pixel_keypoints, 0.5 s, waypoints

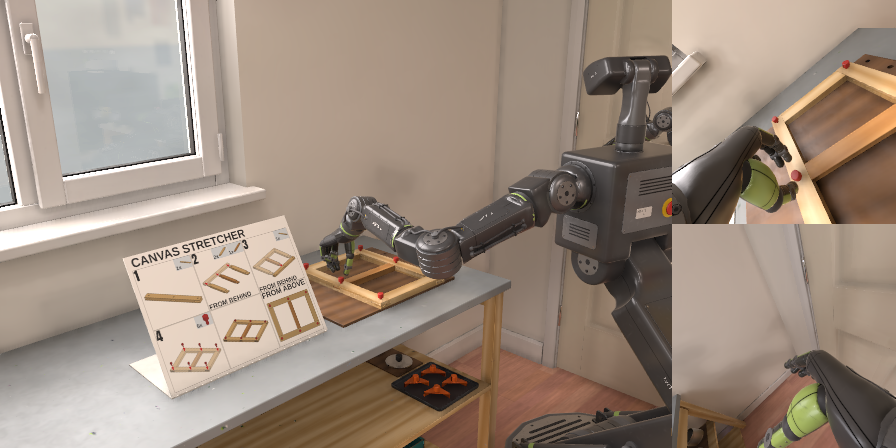R 850 -219 2050, -78 60 20, 17 -10 98, 96, tips 15 -12 123, 21 106 124, 4 106 125, -13 107 122, -28 104 102. L 13 124 1760, 2 95 30, 67 21 -71, 27, tips 15 -26 124, 24 -68 125, 7 -68 125, -10 -41 66, -22 -39 60. Base. Camera 712, -2 -95 -30

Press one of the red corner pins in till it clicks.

R794362500 L492497519496559522488555517t500494500i500507500m500507500r500500500l500500500 B500500500
